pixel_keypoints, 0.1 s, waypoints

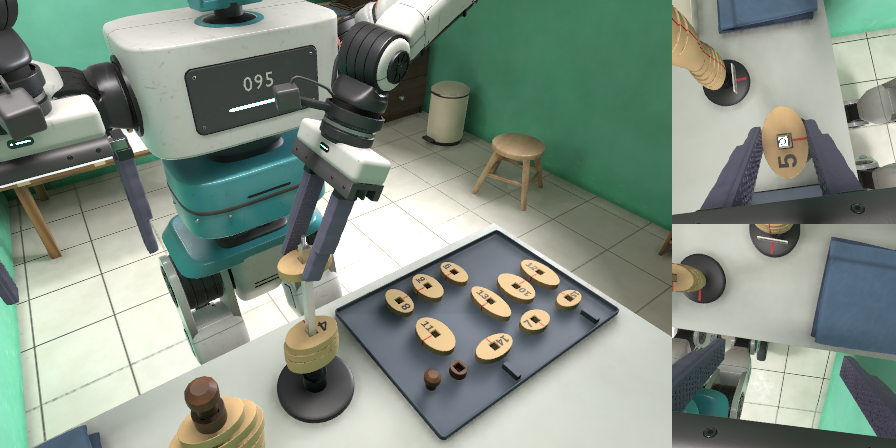R -271 41 478, 2 80 60, -84 34 -42, 128. L -43 45 577, -33 87 38, -53 -50 68, 47. Base. Camera 672, -2 -80 -60

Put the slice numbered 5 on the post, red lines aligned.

R200409500 L497497580459590566480628582 B500500500
